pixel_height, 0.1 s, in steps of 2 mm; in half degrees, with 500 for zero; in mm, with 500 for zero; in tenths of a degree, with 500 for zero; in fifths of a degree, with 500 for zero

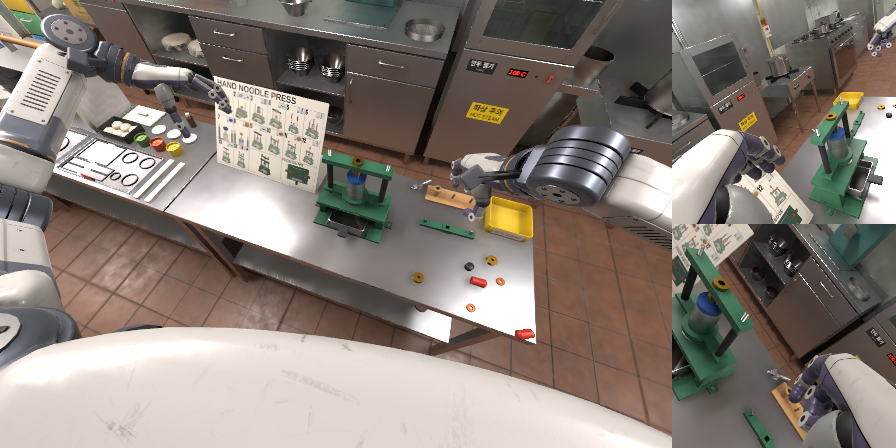R 246 408 313, 1 100 0, -10 0 99, 34, tips 15 12 112, 15 79 110, 6 44 74, -10 40 66, -21 39 60. L -290 361 500, 39 89 -21, -84 26 -47, 90, tips 15 6 124, 20 -99 125, 4 -99 125, -12 -99 121, -28 -99 105. Base. Head 9 58. Camera 1504, 0 85 53, 100 0 0

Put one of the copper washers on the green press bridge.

R473211544499493500494t501505494i501496497m500500500r500500500l501500500 L204119572500500500501t500500500i500499500m500501500l500501500 B500500500 E500500
